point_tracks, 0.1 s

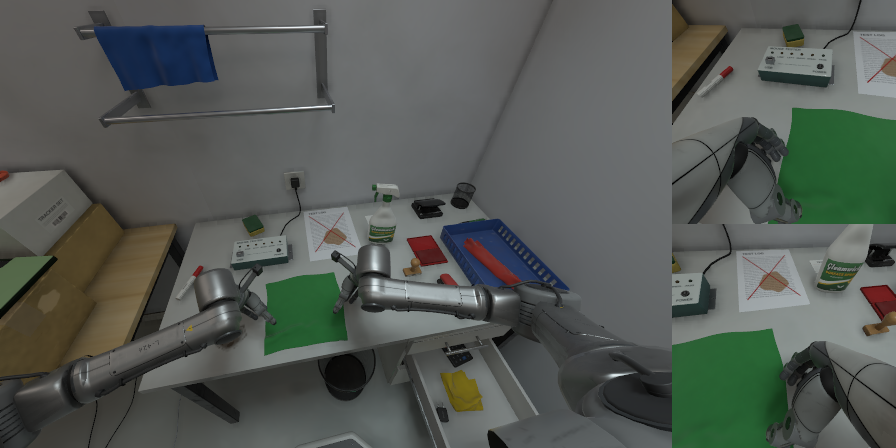R 13 232 736, -48 82 32, 34 -16 93, 63, tips 12 11 134, 25 90 135, 7 90 135, -11 91 132. L -199 259 707, 54 68 49, 63 7 -78, 64, tips 12 -11 134, 25 -90 135, 7 -91 136, -11 -91 131. Base. Head -11 43. Camera 1475, 0 -73 -68
0: (359.8, 270.2, 0.697)
1: (334.5, 307.0, 0.697)
2: (343.5, 294.5, 0.774)
3: (0.012, 0.011, 0.134)
4: (0.025, 0.090, 0.135)
5: (0.007, 0.090, 0.135)
6: (-0.011, 0.091, 0.132)
10: (234.9, 290.3, 0.648)
11: (272.0, 318.3, 0.674)
12: (260.2, 308.1, 0.739)
13: (0.012, -0.011, 0.134)
14: (0.025, -0.090, 0.135)
15: (0.007, -0.091, 0.136)
16: (-0.011, -0.091, 0.131)
base: (0.000, 0.000, 0.000)
head: (-0.200, 0.749)

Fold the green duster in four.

0: (354.3, 266.8, 0.700)
1: (334.3, 306.5, 0.700)
2: (340.9, 291.7, 0.778)
4: (0.025, 0.091, 0.136)
5: (0.007, 0.091, 0.135)
10: (239.9, 285.2, 0.653)
11: (272.1, 317.7, 0.678)
12: (262.3, 304.1, 0.746)
